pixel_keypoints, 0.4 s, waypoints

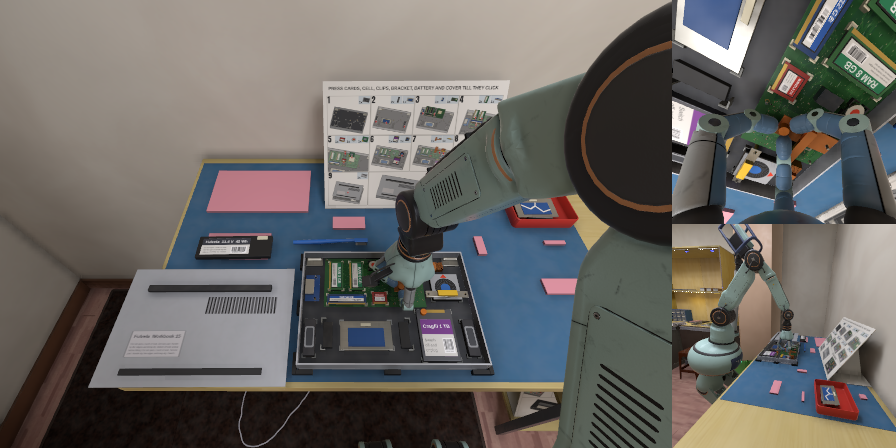R 135 135 687, 0 61 79, 0 -79 61, 16, tips 0 -16 132, 14 8 132, -14 8 132. Base. Head 0 52. Camera 648, 0 -62 -79

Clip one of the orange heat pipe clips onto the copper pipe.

R573549499564608496562581502t500498501i501501501m498501501 B500500500
